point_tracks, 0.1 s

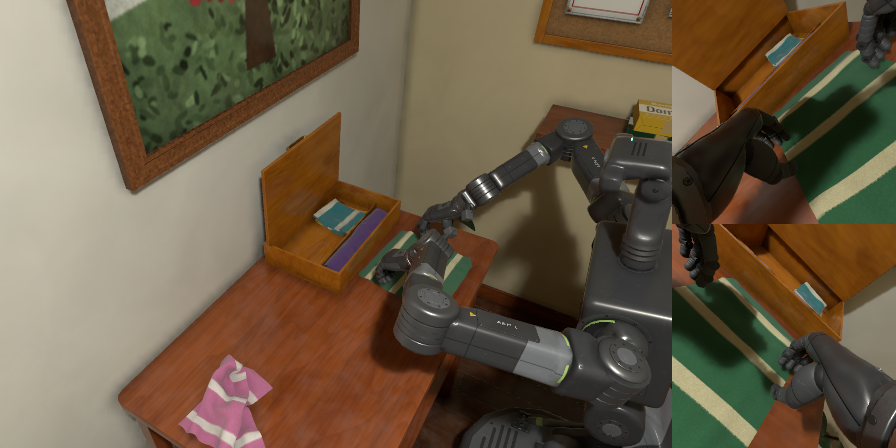R 291 46 1466, -2 80 60, -92 -25 29, 33, tips 15 23 124, 21 70 126, 4 71 125, -13 71 122, -27 73 109. L 169 152 1330, 3 76 65, 71 44 -55, 32, tips 15 -23 124, 21 -70 125, 4 -70 125, -13 -71 122, -27 -73 110. Camera 982, 0 -78 -62
0: (438.4, 205.4, 1.395)
1: (441.1, 240.8, 1.458)
2: (423.8, 236.3, 1.474)
3: (0.015, 0.023, 0.124)
4: (0.021, 0.070, 0.126)
5: (0.004, 0.071, 0.125)
6: (-0.013, 0.071, 0.122)
7: (-0.027, 0.073, 0.109)
10: (399.9, 246.9, 1.252)
11: (405.1, 284.0, 1.315)
12: (390.0, 274.3, 1.344)
13: (0.015, -0.023, 0.124)
14: (0.021, -0.070, 0.125)
15: (0.004, -0.070, 0.125)
16: (-0.013, -0.071, 0.122)
17: (-0.027, -0.073, 0.110)

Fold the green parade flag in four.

0: (440.3, 208.2, 1.399)
1: (443.1, 243.6, 1.462)
2: (426.1, 238.7, 1.479)
4: (0.021, 0.071, 0.126)
10: (401.8, 249.6, 1.257)
11: (407.4, 286.2, 1.322)
12: (391.9, 276.7, 1.350)
16: (-0.013, -0.072, 0.122)
